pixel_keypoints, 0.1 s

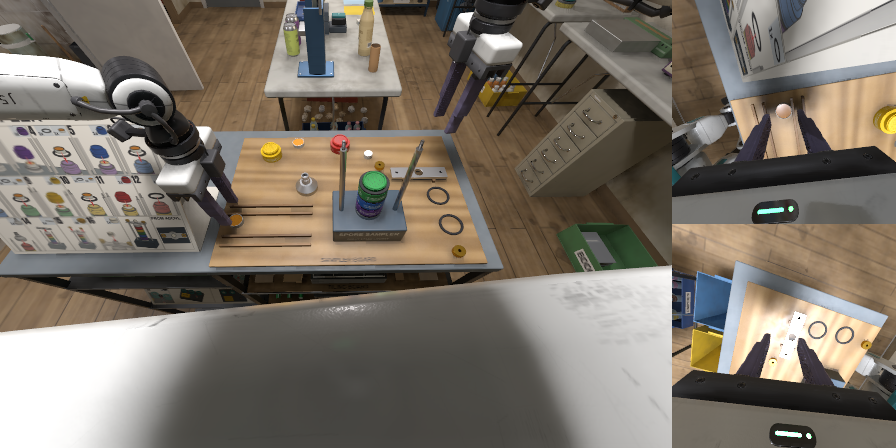R 250 -239 509, 0 50 87, 18 85 -49, 50. L -242 -33 500, 0 50 87, 1 -87 50, 49. Base. Head -6 60. Camera 485, 0 -50 -87

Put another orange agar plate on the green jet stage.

R636252500602328500615357500 L366423513 B500500500
